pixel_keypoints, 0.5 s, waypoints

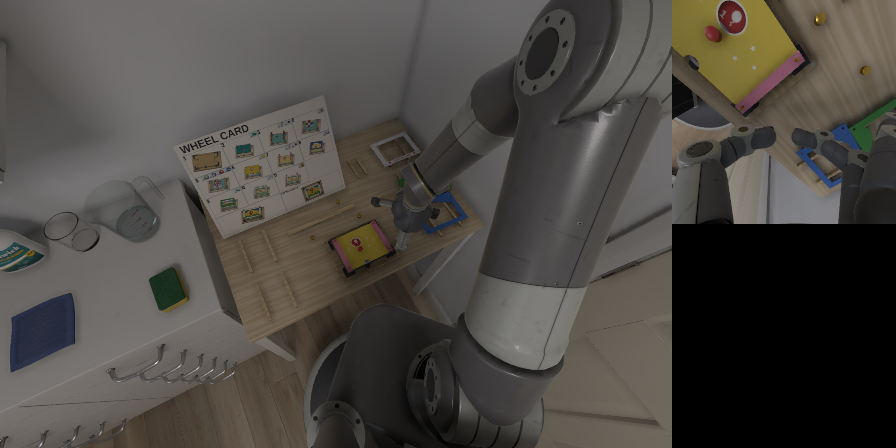R 193 16 891, 3 40 92, 27 -89 37, 18, tips 0 -22 158, 30 123 159, 0 19 161, -30 125 157. Base. Head 20 62. Camera 860, 0 -47 -88

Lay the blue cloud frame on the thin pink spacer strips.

R620462522608500518601480521t500501500i500503498m500500500r500500500 B500500500
